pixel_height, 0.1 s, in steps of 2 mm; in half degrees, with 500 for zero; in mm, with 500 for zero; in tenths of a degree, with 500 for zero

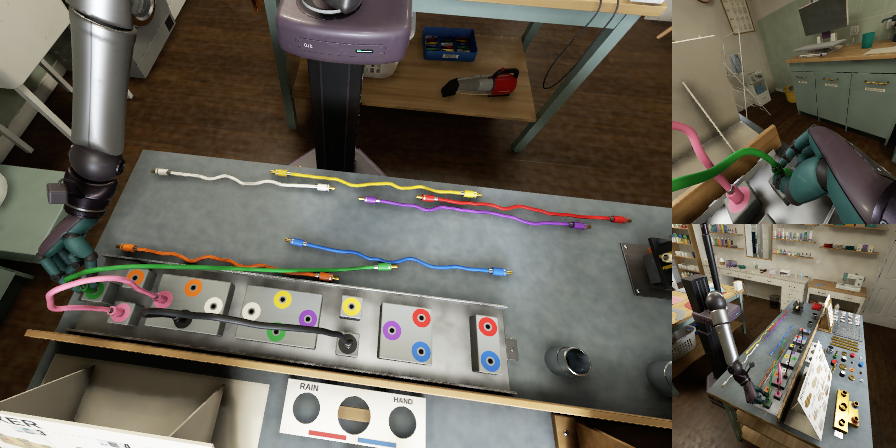R -472 576 136, 26 66 -71, -94 0 -35, 2, tips 15 34 124, 16 58 125, 7 45 63, -11 43 55, -22 42 50. Base. Camera 1506, 1 91 42, 100 -1 0

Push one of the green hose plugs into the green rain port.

R085283463501500500498t505534482i506468482m500500500r500500500l500500500 B500500500
